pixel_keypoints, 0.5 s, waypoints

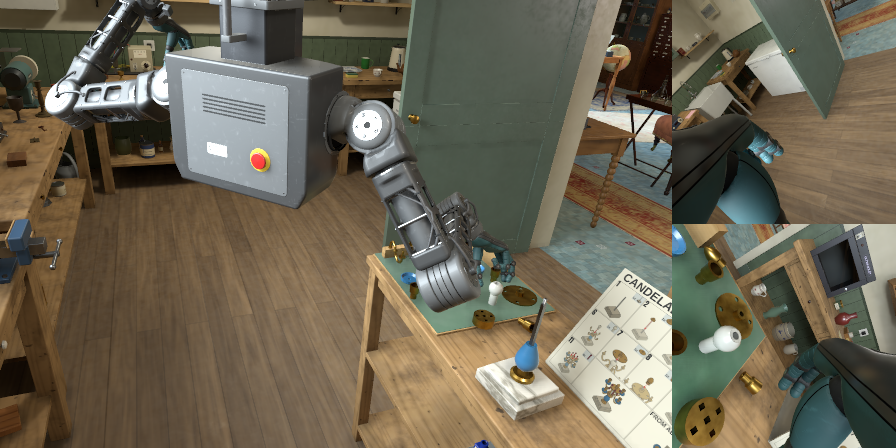R 415 147 1319, 13 99 -1, 93 -11 35, 66, tips 15 6 124, 24 87 125, 6 88 125, -10 40 66. L -467 -480 1498, -6 89 46, -44 39 -81, 96, tips 15 12 123, 21 -106 124, 4 -106 125, -13 -107 122. Base. Camera 861, 6 -89 -46

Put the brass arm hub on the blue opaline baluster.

R658544461635606508668603494t500497500i500503500m500503500r500500500 L341196500 B500500500
